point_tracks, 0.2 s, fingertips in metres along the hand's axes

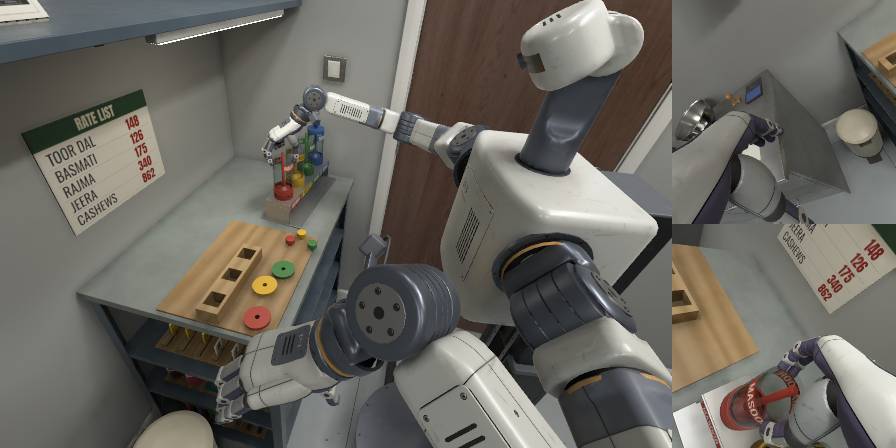R -176 -211 1091, -7 78 62, -96 11 -25, 60, tips 15 9 124, 24 84 125, 6 84 125, -10 43 56, -22 42 51. L -62 200 397, -7 79 61, 99 11 -2, 96, tips 15 12 123, 21 -106 124, 4 -106 125, -13 -107 122, -28 -104 102. Base. Camera 1589, 7 -79 -61
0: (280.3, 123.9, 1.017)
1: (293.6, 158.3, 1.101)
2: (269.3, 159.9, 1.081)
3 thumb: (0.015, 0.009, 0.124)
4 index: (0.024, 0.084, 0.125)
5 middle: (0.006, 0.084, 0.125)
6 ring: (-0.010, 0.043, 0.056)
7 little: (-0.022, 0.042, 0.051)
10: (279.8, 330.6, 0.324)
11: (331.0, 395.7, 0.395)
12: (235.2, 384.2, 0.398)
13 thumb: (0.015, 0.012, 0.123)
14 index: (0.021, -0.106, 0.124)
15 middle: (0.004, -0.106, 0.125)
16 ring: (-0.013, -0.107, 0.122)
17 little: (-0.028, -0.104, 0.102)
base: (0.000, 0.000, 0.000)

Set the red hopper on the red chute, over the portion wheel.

0: (280.2, 124.2, 1.018)
1: (291.5, 159.9, 1.094)
2: (271.6, 158.9, 1.090)
3 thumb: (0.015, 0.014, 0.124)
4 index: (0.024, 0.082, 0.125)
5 middle: (0.006, 0.082, 0.125)
7 little: (-0.021, 0.042, 0.051)
10: (280.1, 330.6, 0.323)
11: (331.2, 395.7, 0.395)
12: (235.4, 384.2, 0.398)
